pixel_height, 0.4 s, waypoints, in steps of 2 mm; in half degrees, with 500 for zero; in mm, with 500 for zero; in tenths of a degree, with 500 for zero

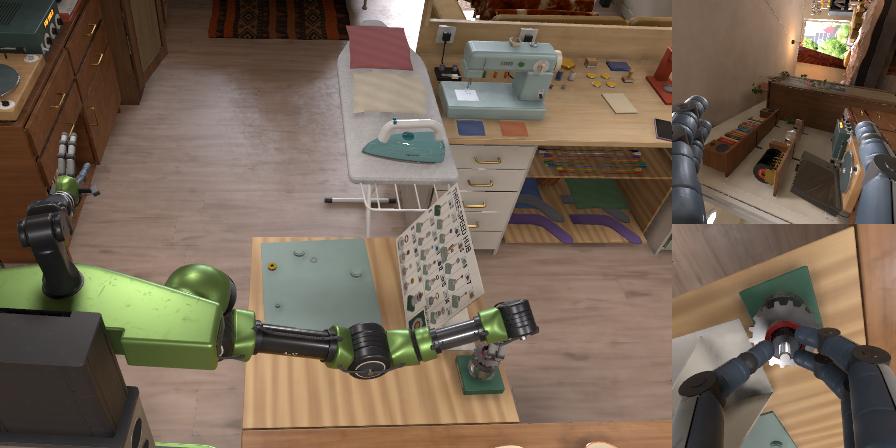R 492 1310 862, 0 100 -1, -18 -1 -98, 17, tips 0 -17 144, 12 18 146, -12 15 146. L -628 1083 1281, 3 -32 95, 1 95 32, 126, tips 0 75 145, 12 -74 147, -12 -74 147. Base. Camera 2203, 5 71 70, 100 -7 0

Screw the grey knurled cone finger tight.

R491347447500606500494t500503499i500497499m500495499 L077153560500500500500 B500500500
